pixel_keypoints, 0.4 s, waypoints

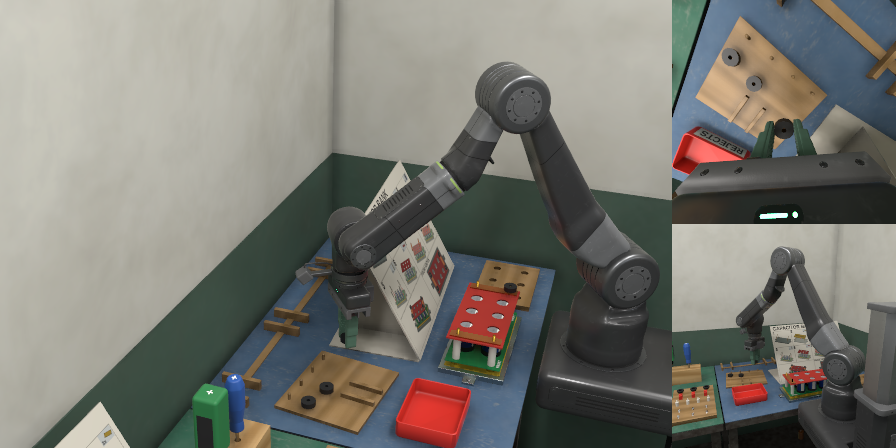R 22 216 1616, -2 90 43, -32 -41 85, 27. Base. Camera 1766, 2 -90 -43

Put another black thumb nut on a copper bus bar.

R540545486543630497533627477 B500500500
